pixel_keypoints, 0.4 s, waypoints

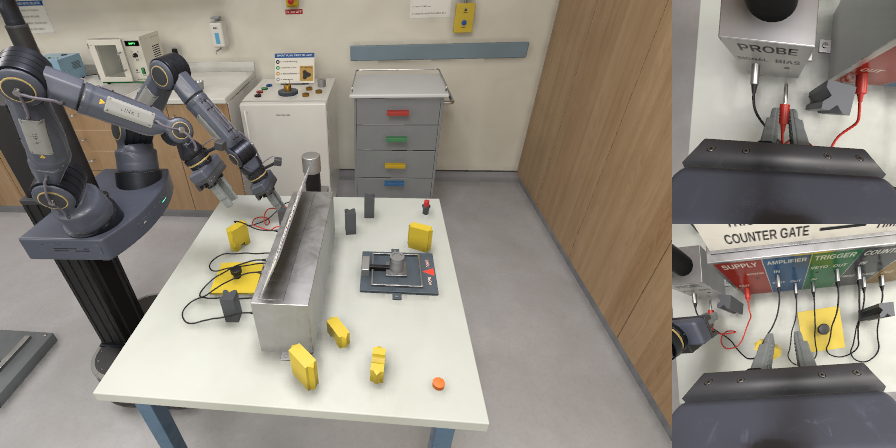R -298 -69 1093, 49 75 46, -10 57 -82, 28. L -193 -60 1342, 48 75 45, -10 56 -82, 13. Base. Camera 1574, -4 -82 -57

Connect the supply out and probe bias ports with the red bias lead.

R367410500 L430431499449474503450470495 B500500500
